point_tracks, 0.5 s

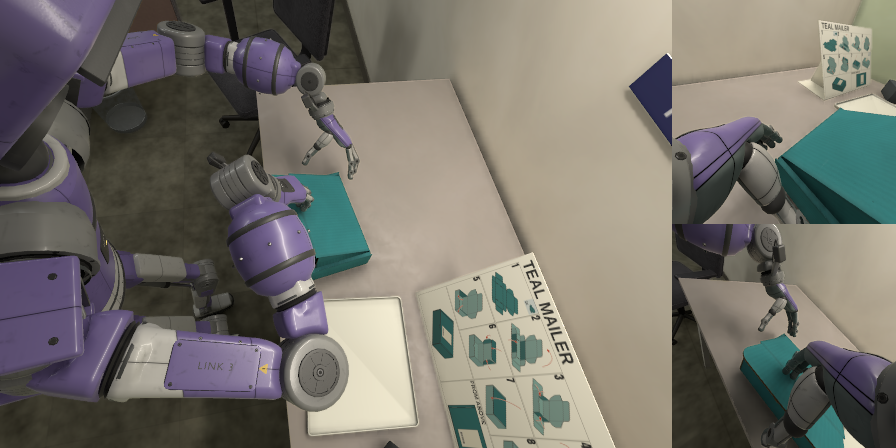R -126 -34 711, -25 45 86, 75 -47 47, 80, tips 15 -1 124, 21 94 125, 4 94 125, -13 95 122. L -20 -148 858, -31 83 46, -95 -25 -19, 96, tips 16 17 121, 21 -110 122, 4 -110 123, -12 -111 119. Base. Camera 810, 9 -41 -91
0: (284.7, 176.4, 0.608)
1: (258.9, 218.1, 0.687)
2: (296.4, 197.9, 0.734)
3: (0.015, -0.001, 0.124)
4: (0.021, 0.094, 0.125)
5: (0.004, 0.094, 0.125)
6: (-0.013, 0.095, 0.122)
10: (342.0, 124.2, 0.803)
11: (306.6, 161.5, 0.847)
12: (347.9, 173.8, 0.870)
13: (0.016, 0.017, 0.121)
14: (0.021, -0.110, 0.122)
15: (0.004, -0.110, 0.123)
16: (-0.012, -0.111, 0.119)
base: (0.000, 0.000, 0.000)

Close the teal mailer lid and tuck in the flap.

0: (290.2, 176.6, 0.685)
1: (268.0, 212.8, 0.769)
2: (303.4, 196.2, 0.810)
3: (0.015, 0.000, 0.124)
6: (-0.012, 0.095, 0.122)
10: (349.8, 140.8, 0.805)
11: (310.1, 173.2, 0.844)
12: (349.7, 190.4, 0.867)
13: (0.015, 0.016, 0.121)
16: (-0.012, -0.110, 0.120)
